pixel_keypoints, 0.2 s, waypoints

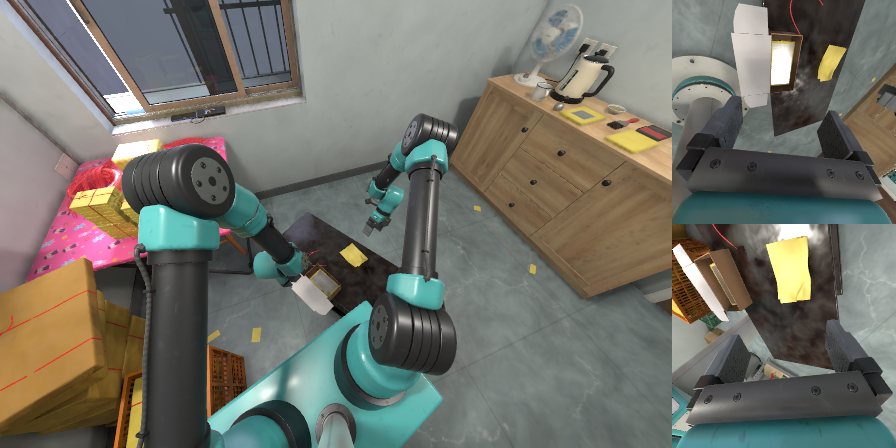R 174 27 1054, -35 78 52, 65 -20 73, 94. L -145 180 844, 26 31 91, 68 -73 5, 94. Camera 1492, 0 -59 -81

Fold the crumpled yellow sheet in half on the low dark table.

R547476500 L439570480466557485442594480
